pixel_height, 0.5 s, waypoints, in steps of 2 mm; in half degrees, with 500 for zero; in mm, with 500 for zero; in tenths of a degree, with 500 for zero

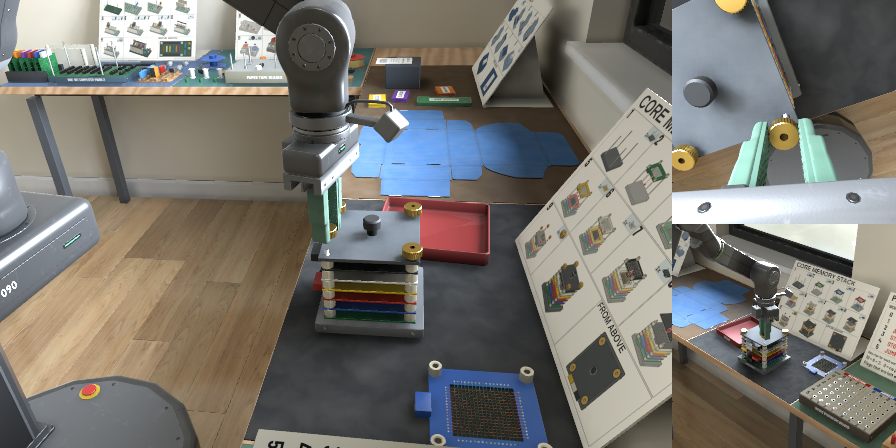R -25 338 576, 0 100 0, -40 0 -92, 23. Base. Camera 1241, -2 50 86, 100 4 0

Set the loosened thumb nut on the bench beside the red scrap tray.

R327166482499609500491 B500500500
